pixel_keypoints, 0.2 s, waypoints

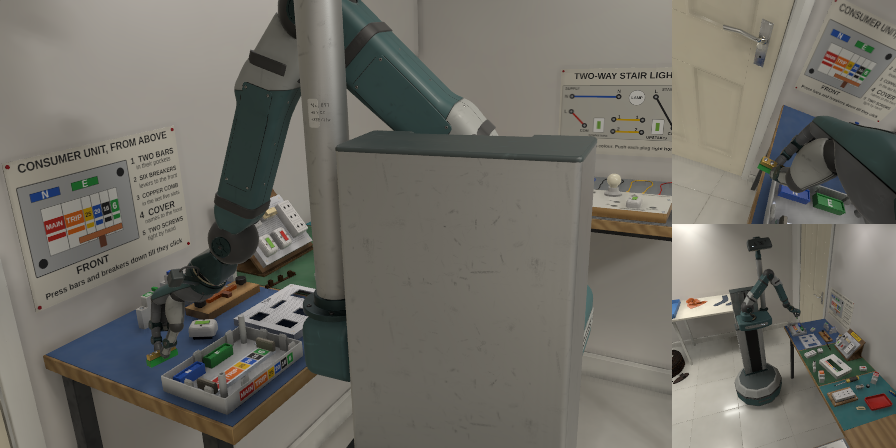R -283 203 1018, -18 98 8, -71 -19 68, 0, tips 16 39 124, 17 58 125, 6 45 63. Base. Camera 586, -6 -95 -31

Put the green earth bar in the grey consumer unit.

R339577501332686499324679502t504514495i502485494 B521500508
